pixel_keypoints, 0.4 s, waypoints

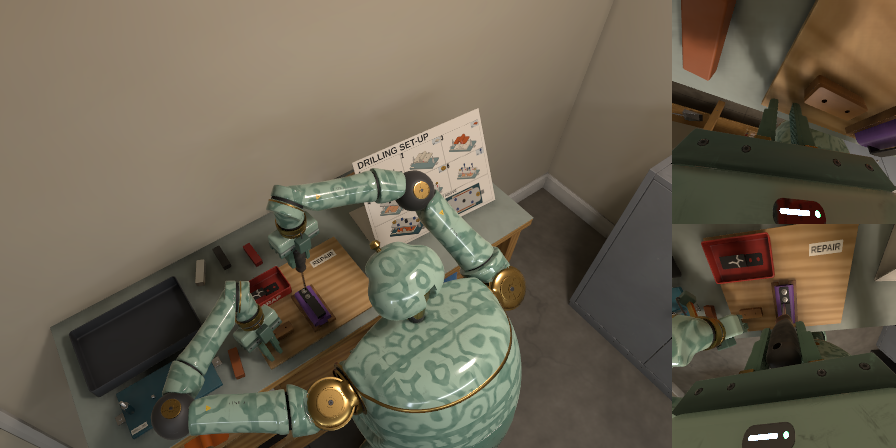R -91 83 1248, 6 61 79, 77 -54 36, 33. L -161 332 1325, 36 76 54, 68 -61 41, 18. Base. Camera 1269, -6 -60 -79

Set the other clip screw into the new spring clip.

R456506503459553507466547498 L417646503443684503432699503 B500500500
